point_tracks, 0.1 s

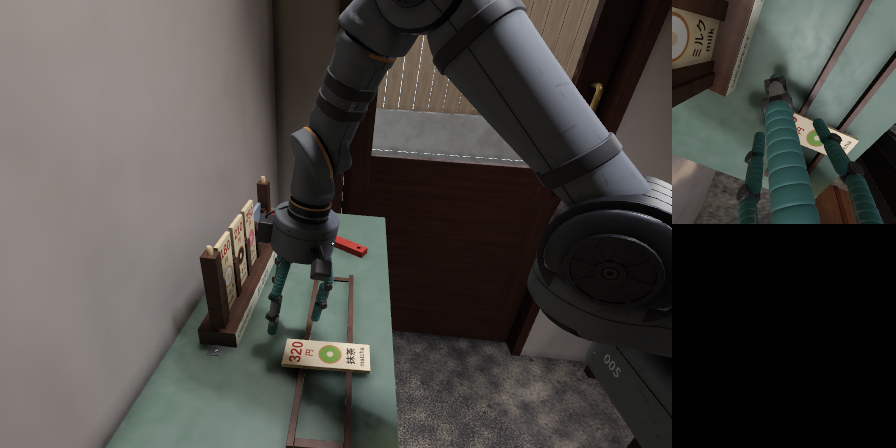R -84 155 626, -21 86 46, 44 -34 83, 82. Camera 515, 5 -88 -48
0: (298.8, 255.1, 0.571)
1: (271.0, 327.1, 0.584)
2: (302.7, 295.6, 0.669)

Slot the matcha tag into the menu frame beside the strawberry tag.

0: (290.6, 269.4, 0.553)
1: (274.0, 345.4, 0.571)
2: (309.2, 308.6, 0.649)
